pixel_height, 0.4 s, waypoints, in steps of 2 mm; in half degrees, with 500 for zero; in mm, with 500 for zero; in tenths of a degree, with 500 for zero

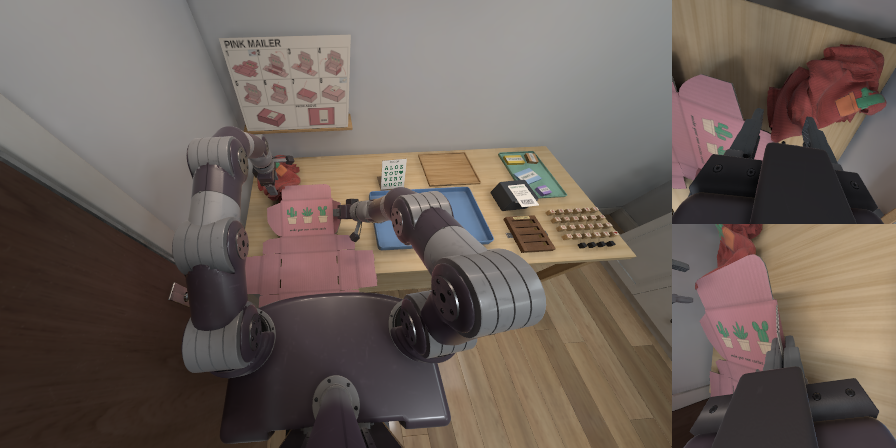R 6 717 489, -53 71 46, 85 44 29, 7. L -245 673 590, -1 98 18, -6 -18 98, 57. Base. Camera 1619, 0 85 52, 100 0 0

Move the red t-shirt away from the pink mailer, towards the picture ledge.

R337212451501500500493 L277194438500500500500 B500500500
